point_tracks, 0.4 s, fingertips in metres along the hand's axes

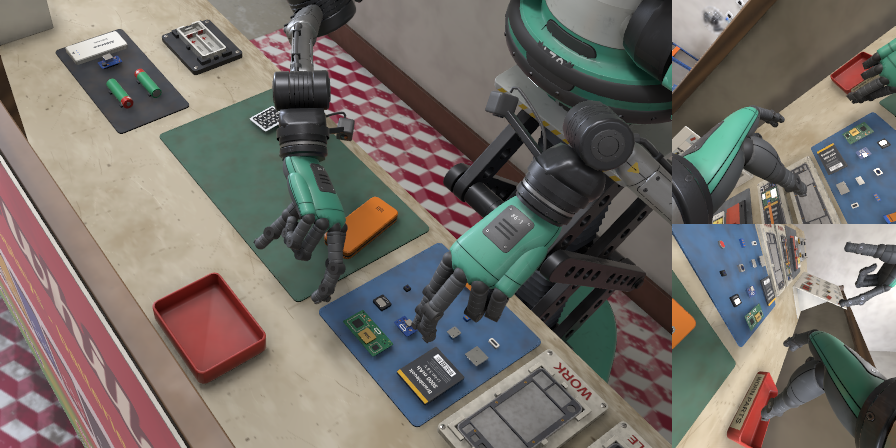R -56 53 1017, -47 85 25, 68 53 -50, 96, tips 15 -12 123, 23 106 124, 6 106 125, -10 40 66, -21 39 60. L 139 80 851, -5 66 75, 81 -42 42, 96, tips 15 12 123, 23 -106 124, 6 -106 125, -10 -40 66, -21 -39 60. Base. Camera 886, 5 -66 -75
0: (336.0, 183.9, 0.987)
1: (261.9, 240.5, 1.046)
2: (322.0, 291.4, 0.988)
3 thumb: (0.015, -0.012, 0.123)
4 index: (0.023, 0.106, 0.124)
5 middle: (0.006, 0.106, 0.125)
6 ring: (-0.010, 0.040, 0.066)
7 little: (-0.021, 0.039, 0.060)
10: (487.3, 224.0, 0.761)
11: (505.3, 274.5, 0.875)
12: (424.2, 324.3, 0.827)
13 thumb: (0.015, 0.012, 0.123)
14 index: (0.023, -0.106, 0.124)
15 middle: (0.006, -0.106, 0.125)
16 ring: (-0.010, -0.040, 0.066)
17 little: (-0.021, -0.039, 0.060)
base: (0.000, 0.000, 0.000)

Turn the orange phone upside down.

0: (338.1, 158.0, 0.988)
1: (288.4, 210.6, 1.085)
2: (347.7, 259.3, 1.028)
5 middle: (0.005, 0.106, 0.125)
6 ring: (-0.010, 0.040, 0.067)
7 little: (-0.021, 0.039, 0.059)
10: (487.3, 224.0, 0.761)
11: (505.2, 274.5, 0.875)
12: (424.1, 324.3, 0.826)
16 ring: (-0.010, -0.040, 0.067)
